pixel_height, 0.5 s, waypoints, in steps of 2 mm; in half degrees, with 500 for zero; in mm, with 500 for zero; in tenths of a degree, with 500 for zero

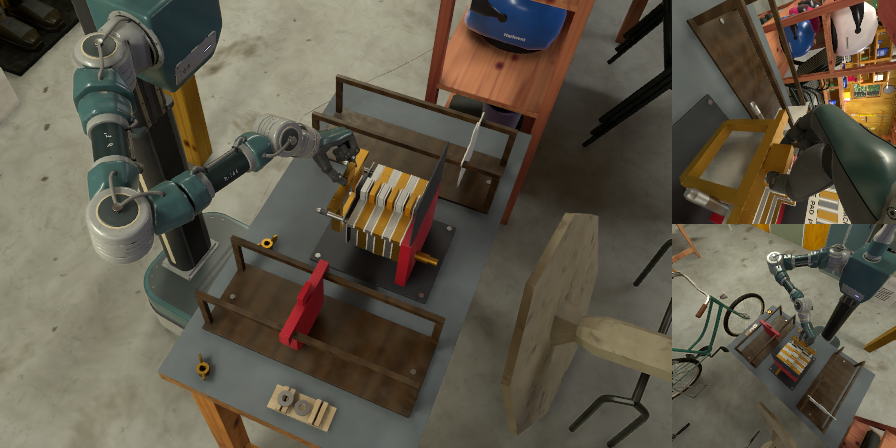R 28 1028 847, 52 82 -23, 40 0 92, 22, tips 15 21 124, 15 70 125, 7 45 63, -10 43 56, -22 42 51. Base. Camera 2048, 0 82 57, 100 0 0

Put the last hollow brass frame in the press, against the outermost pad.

R354181497500500500484t500523494i503477493m500500500r500500500l500500500
